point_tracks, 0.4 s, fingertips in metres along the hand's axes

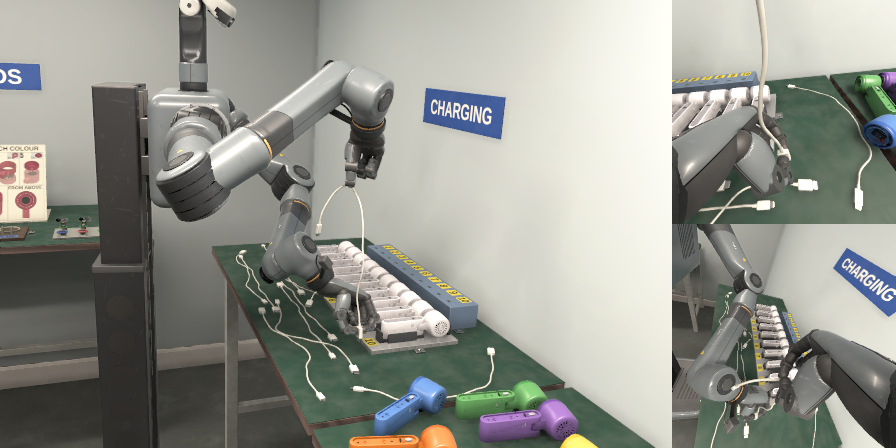R 31 -74 1242, -22 94 26, 28 -20 94, 0, tips 17 38 108, 24 50 109, 6 45 63, -14 43 56. L 52 236 1319, 20 96 -19, -81 6 -59, 0, tips 17 -34 107, 25 -53 108, 6 -44 72, -13 -41 64. Base. Camera 627, 5 -97 -25
0: (364.1, 127.3, 1.211)
1: (349.0, 186.8, 1.233)
2: (351.6, 185.4, 1.252)
3 thumb: (0.017, 0.038, 0.108)
4 index: (0.024, 0.050, 0.109)
5 middle: (0.006, 0.045, 0.063)
6 ring: (-0.014, 0.043, 0.056)
10: (347.9, 278.8, 1.341)
11: (355.8, 334.8, 1.313)
12: (363.2, 333.3, 1.324)
13 thumb: (0.017, -0.034, 0.107)
14 index: (0.025, -0.053, 0.108)
15 middle: (0.006, -0.044, 0.072)
16 ring: (-0.013, -0.041, 0.064)
base: (0.000, 0.000, 0.000)

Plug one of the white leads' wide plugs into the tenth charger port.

0: (366.1, 132.3, 1.246)
1: (352.4, 190.5, 1.266)
2: (354.7, 189.1, 1.285)
3 thumb: (0.020, 0.054, 0.099)
4 index: (0.023, 0.035, 0.097)
6 ring: (-0.013, 0.042, 0.056)
10: (348.1, 261.4, 1.386)
11: (355.0, 315.4, 1.360)
12: (362.2, 314.0, 1.372)
13 thumb: (0.020, -0.050, 0.099)
14 index: (0.023, -0.038, 0.099)
15 middle: (0.006, -0.044, 0.067)
16 ring: (-0.013, -0.041, 0.059)
